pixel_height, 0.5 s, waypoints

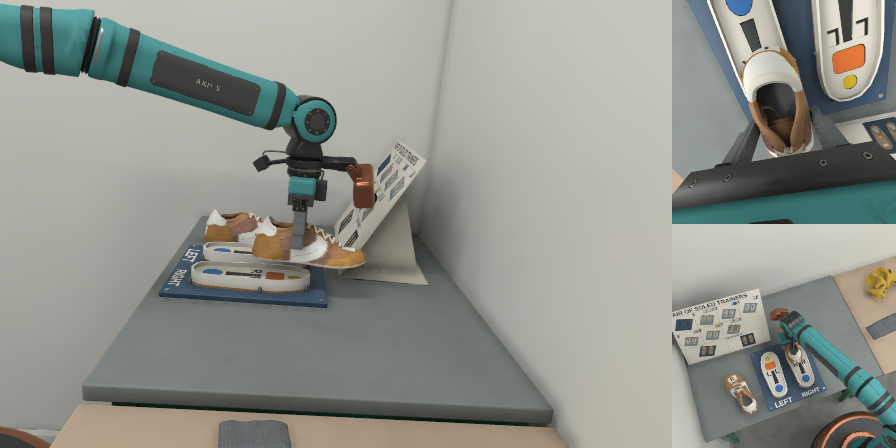R -42 290 1016, 0 100 0, 0 0 100, 69. Camera 394, 2 24 97, 99 -10 0

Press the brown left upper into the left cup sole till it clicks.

R253221099500493501491
